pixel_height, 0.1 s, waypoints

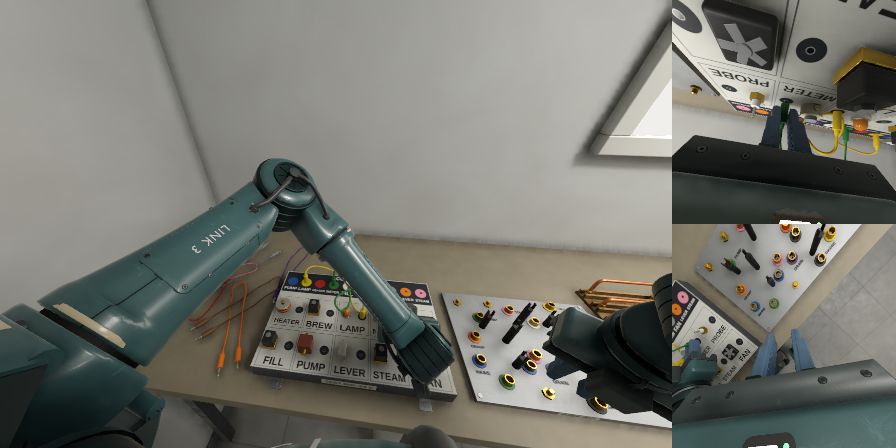R 324 350 135, 18 97 19, 73 1 -69, 22. L 143 473 308, 9 70 71, -99 0 12, 11. Base. Head 20 34. Camera 538, 0 56 83, 100 0 0

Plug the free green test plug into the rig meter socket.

R570377186 L396320053497500499489 B500500499 E499500
